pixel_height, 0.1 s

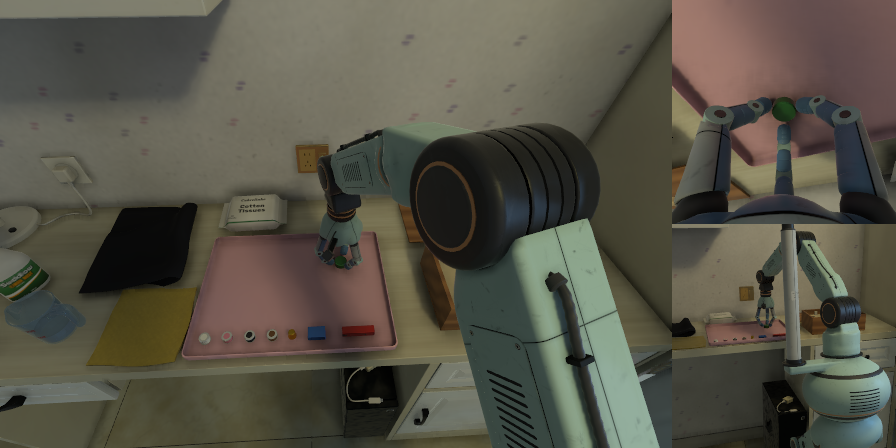R 12 590 460, 0 100 -1, -68 1 73, 33, tips 0 -25 147, 21 12 147, -22 13 147. Base. Head -3 46. Camera 617, 0 72 70, 100 0 0

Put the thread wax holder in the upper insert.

R340258024500500500475t500508500i493496500m508495499 B500500500
